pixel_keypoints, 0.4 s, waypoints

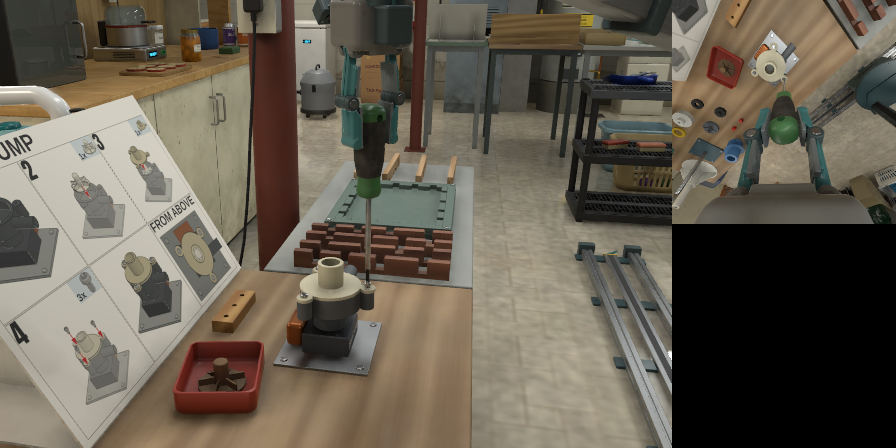R 36 -99 667, 0 94 35, 84 -19 50, 32. Base. Camera 407, 0 -94 -35

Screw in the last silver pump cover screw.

R533191503522368523541368484 B500500500
